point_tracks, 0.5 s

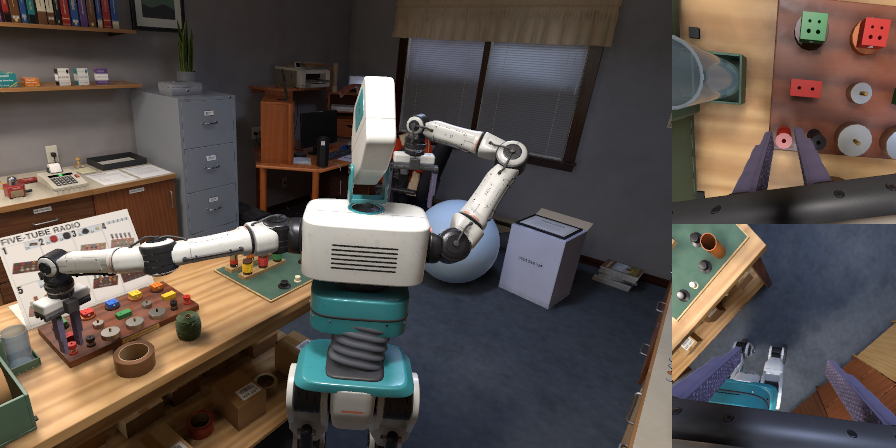R 243 -73 1496, -5 93 37, 100 7 -3, 128. L -749 341 1266, -5 93 37, 44 -31 84, 32. Base. Camera 884, 5 -93 -37
0: (411.7, 166.4, 1.451)
1: (385.4, 199.8, 1.498)
2: (429.7, 202.8, 1.494)
10: (63.2, 307.1, 1.222)
11: (79.1, 338.5, 1.288)
12: (61.8, 348.4, 1.244)
base: (0.000, 0.000, 0.000)

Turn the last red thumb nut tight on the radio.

0: (411.8, 166.4, 1.451)
1: (385.4, 199.8, 1.498)
2: (429.7, 202.8, 1.494)
10: (63.3, 307.1, 1.221)
11: (77.1, 339.7, 1.282)
12: (64.0, 347.2, 1.250)
